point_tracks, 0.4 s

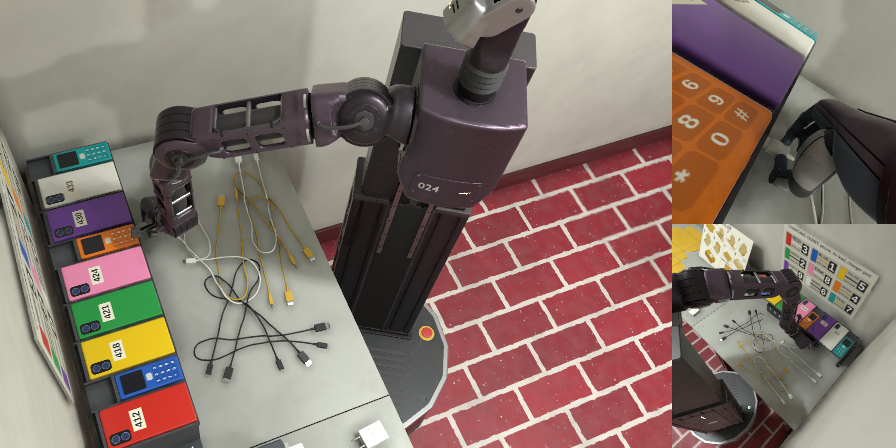R -418 5 1628, -34 54 77, -36 -83 43, 5, tips 13 26 91, 15 51 91, 5 38 53, -9 36 47, -19 35 43. Base. Camera 1450, 12 -52 -84
0: (154.1, 194.0, 1.536)
1: (147.1, 229.9, 1.623)
2: (144.3, 220.5, 1.633)
3: (0.013, 0.026, 0.091)
4: (0.015, 0.051, 0.091)
5: (0.005, 0.038, 0.053)
6: (-0.009, 0.036, 0.047)
7: (-0.019, 0.035, 0.043)
base: (0.000, 0.000, 0.000)

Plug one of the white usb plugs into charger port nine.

0: (150.9, 195.0, 1.534)
1: (143.4, 229.8, 1.622)
2: (141.2, 222.3, 1.630)
3: (0.017, 0.045, 0.080)
4: (0.019, 0.033, 0.079)
6: (-0.009, 0.036, 0.046)
7: (-0.018, 0.035, 0.043)
